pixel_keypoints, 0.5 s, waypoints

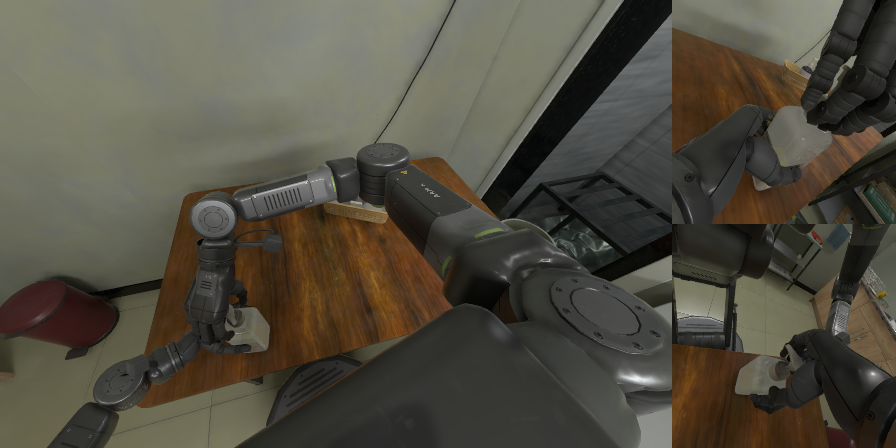R -207 188 460, -1 63 78, -21 76 -62, 51, tips 15 15 124, 21 80 125, 4 81 125, -12 82 122, -28 84 109. L -209 251 535, 90 24 36, 5 78 -63, 60, tips 15 -7 124, 21 -83 125, 4 -82 125, -12 -82 121, -27 -79 109. Base. Head -28 50. Camera 657, 1 -63 -78

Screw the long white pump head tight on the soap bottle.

R375603509407613503392660512t500504500i500495500m500495500r500494500l500495500 L356649500410678509414634492t501469495i500516498m500509498r500504500l500501500 B500500500
